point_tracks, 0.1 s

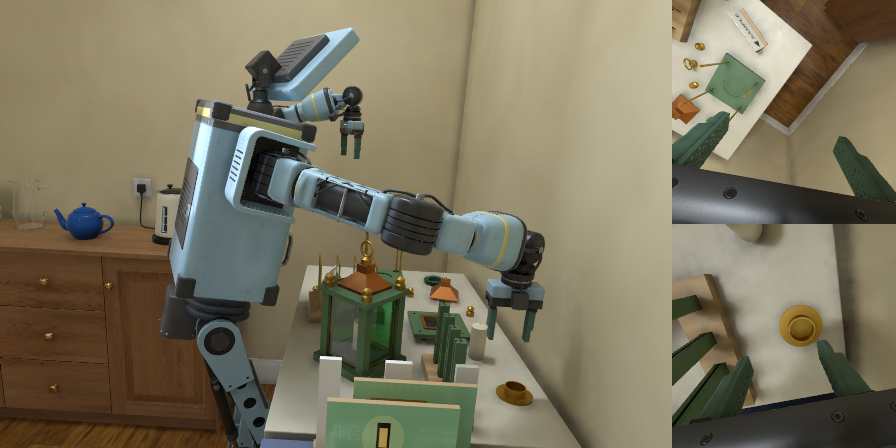R 385 247 1096, -6 97 23, 100 6 -2, 68. L 52 -260 1819, -5 97 24, -37 -24 90, 110. Base. Camera 622, 5 -97 -24
0: (514.9, 282.7, 1.068)
1: (487.5, 332.1, 1.097)
2: (527.1, 334.7, 1.095)
10: (350.8, 119.9, 1.791)
11: (342.3, 151.1, 1.877)
12: (356.2, 154.9, 1.761)
base: (0.000, 0.000, 0.000)

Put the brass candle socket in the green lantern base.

0: (522.7, 303.9, 1.066)
1: (495.4, 352.9, 1.095)
2: (535.1, 355.4, 1.093)
10: (350.7, 120.0, 1.791)
11: (342.3, 151.2, 1.878)
12: (356.1, 155.0, 1.761)
